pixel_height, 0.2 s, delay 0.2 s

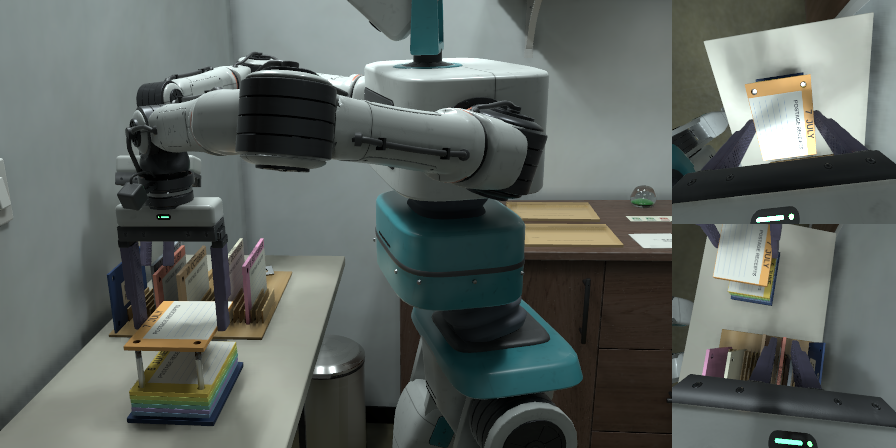R -302 373 1067, -4 94 -34, -99 0 11, 26. L -222 392 869, 0 100 0, -99 0 11, 104. Base. Camera 505, -1 29 96, 100 3 0

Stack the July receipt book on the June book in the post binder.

R159279094 L184349066501501500496 B500500500
